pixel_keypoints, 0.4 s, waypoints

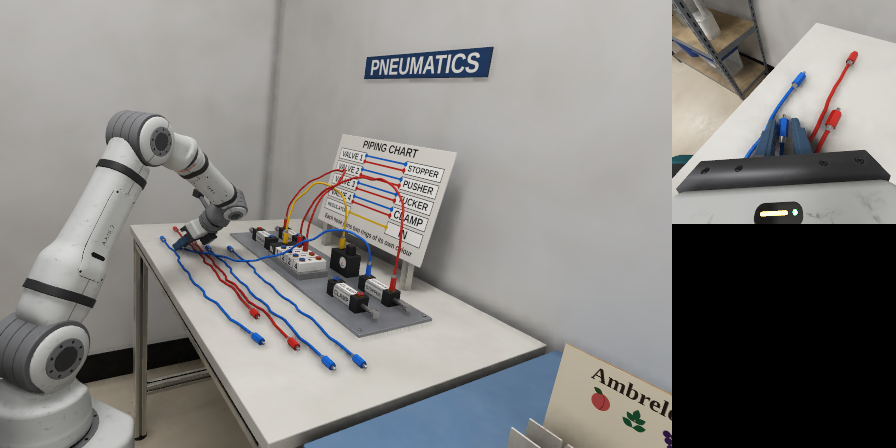R -451 60 1251, -77 50 39, 34 -20 92, 20. Base. Camera 1240, 11 -97 -24

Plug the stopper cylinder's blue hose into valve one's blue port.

R372498500343531507348528493 B500500500
